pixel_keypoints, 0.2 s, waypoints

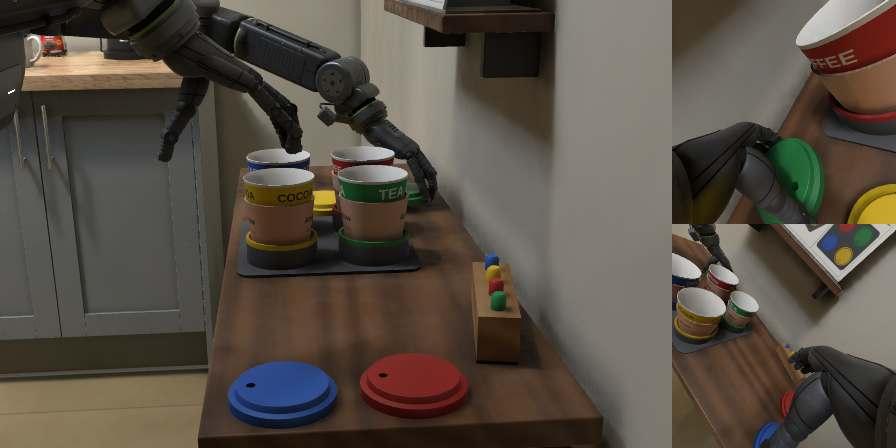R -103 -69 784, 1 95 30, 94 -11 32, 81, tips 13 -21 98, 18 99 98, 3 99 100, -10 99 97, -24 97 79. L 97 -49 1309, 2 96 30, -90 -11 42, 81, tips 13 12 103, 18 -91 103, 3 -93 104, -10 -91 101, -24 -85 87. Base. Camera 370, -1 -95 -30

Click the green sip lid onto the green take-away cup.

R385199500339397500442384500t500500500i500500500m500500501r500499501l500500500 L556300485529411485585419486t500488503i500507502m500504501r500501500l500500500 B500500500
